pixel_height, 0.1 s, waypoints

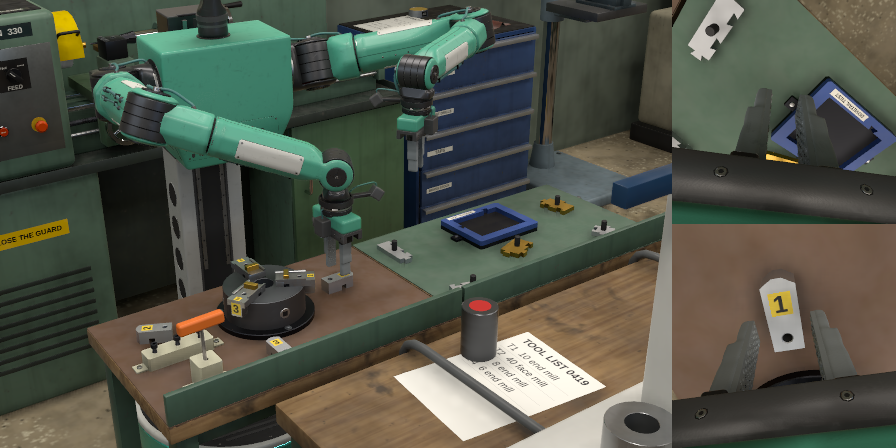R -18 884 1730, 0 100 0, 56 -1 -83, 41. L 158 754 1958, 0 100 1, 45 0 89, 20. Camera 937, -1 42 91, 100 3 0

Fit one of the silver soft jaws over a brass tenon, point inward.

R337267044500501500499 L415163183499499500500
